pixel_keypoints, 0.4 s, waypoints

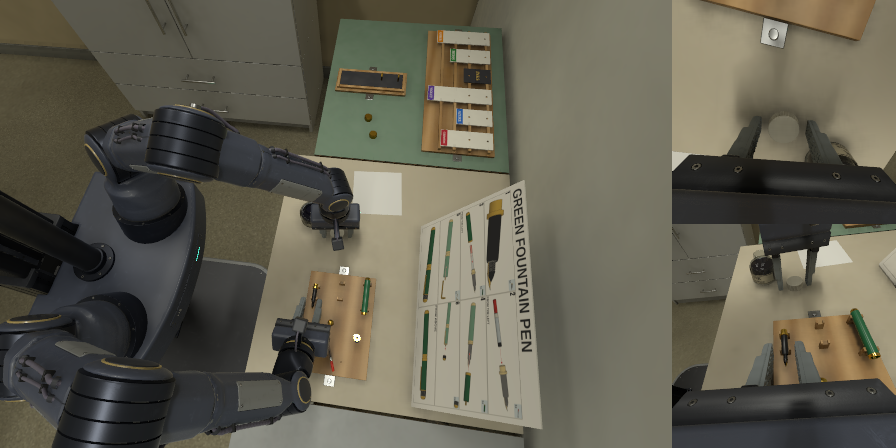R -56 180 838, 13 -51 85, 99 11 -9, 26. L 3 22 957, 4 41 91, -100 1 4, 54. Base. Camera 895, -4 -41 -91

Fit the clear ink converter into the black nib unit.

R467657546468599541487602541 L498481500 B500500500
